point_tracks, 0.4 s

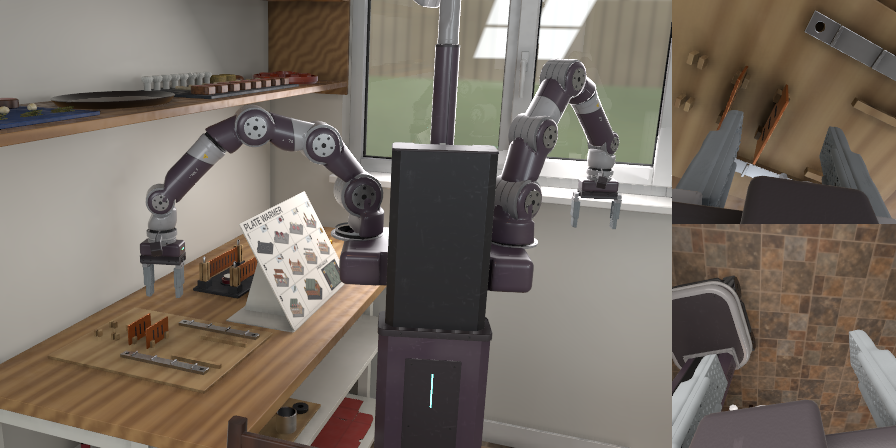R 711 -3 1932, -2 97 26, 100 4 -8, 94. L -408 159 1669, -2 97 26, 99 4 -9, 60. Base. Camera 717, 2 -97 -26
0: (597.8, 179.4, 1.901)
1: (571.5, 221.2, 1.936)
2: (613.8, 223.0, 1.927)
10: (161.5, 241.5, 1.638)
11: (180.1, 290.6, 1.666)
12: (147.4, 288.8, 1.673)
base: (0.000, 0.000, 0.000)

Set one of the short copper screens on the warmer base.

0: (597.8, 179.4, 1.900)
1: (571.5, 221.2, 1.936)
2: (613.9, 223.0, 1.927)
10: (159.0, 252.9, 1.603)
11: (176.2, 304.6, 1.619)
12: (147.2, 299.6, 1.647)
